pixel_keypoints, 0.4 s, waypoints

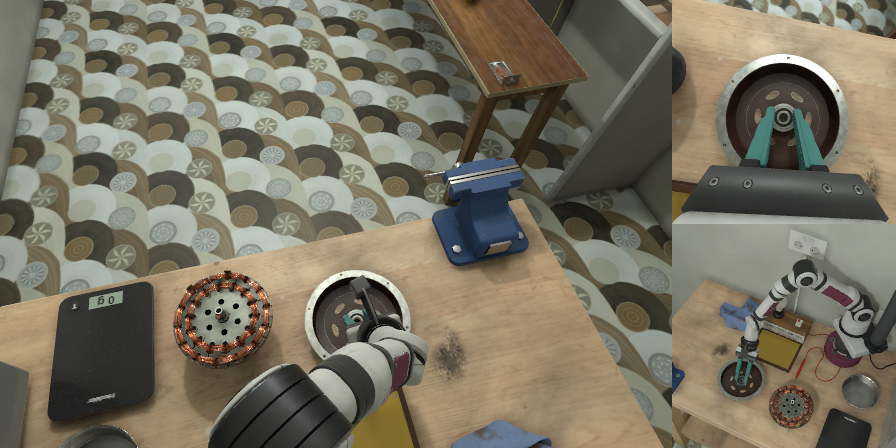R 38 167 756, -17 2 99, 95 -27 16, 26. Camera 1643, 0 -52 -85

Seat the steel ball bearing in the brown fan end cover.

R543658413496648420551620433
